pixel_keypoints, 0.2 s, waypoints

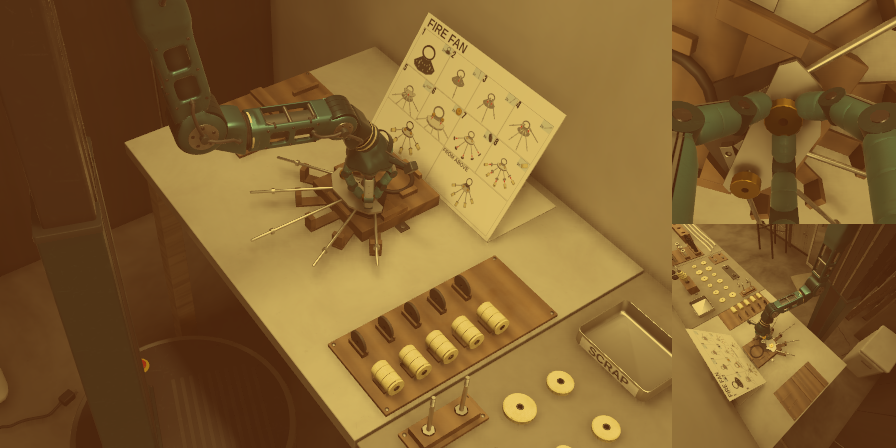R 65 -57 1822, 1 70 72, -88 35 -33, 20, tips 0 -19 151, 16 9 151, -16 9 151. Base. Camera 1324, 1 -70 -71

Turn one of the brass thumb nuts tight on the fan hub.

R534387500536451499527459500t500499500i501500500m499500500 B500500500
